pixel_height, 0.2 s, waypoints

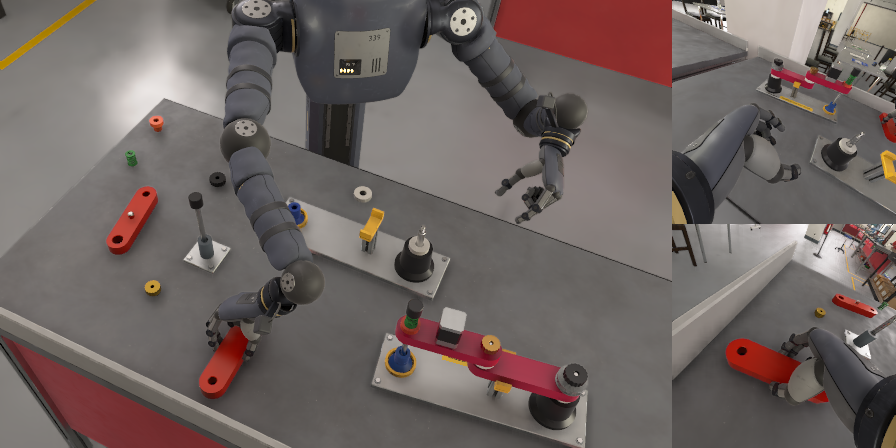R -137 1056 580, -12 95 -28, -92 0 40, 41, tips 15 19 124, 24 75 125, 7 75 125, -9 40 60, -21 39 54. L 396 934 849, -71 65 -27, -35 1 94, 40, tips 15 -9 124, 15 -84 126, 6 -43 74, -10 -40 66, -21 -39 59. Base. Camera 1077, 4 77 64, 100 -5 0

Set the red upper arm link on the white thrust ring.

R232348021500500500486t504541485i498477494m499479493r499501498l500501498 L511204142500500500501t500500500i500500500m500500499r500500500l500499500 B500500500
